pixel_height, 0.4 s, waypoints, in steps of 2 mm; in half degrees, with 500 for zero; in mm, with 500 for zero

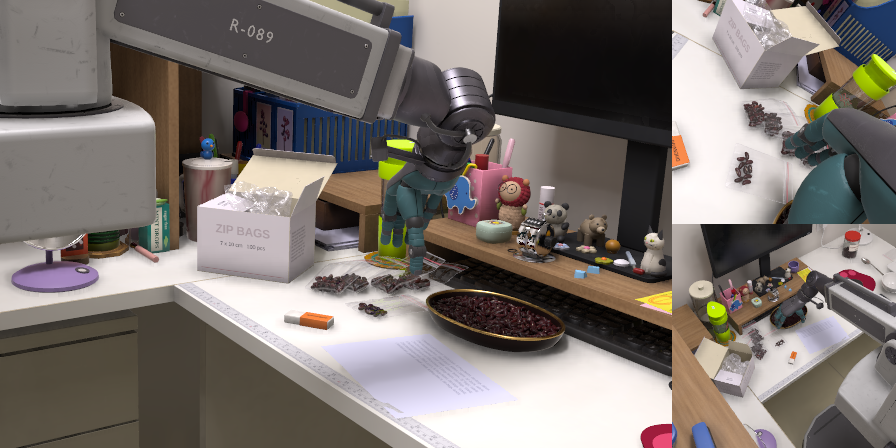R 97 336 1192, -3 100 1, -23 -2 97, 93, tips 15 -10 122, 21 103 119, 4 105 123, -13 105 119, -28 102 98. Camera 1189, 1 25 97, 100 -4 0

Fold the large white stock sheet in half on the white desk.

R415315405498483500500t500500500
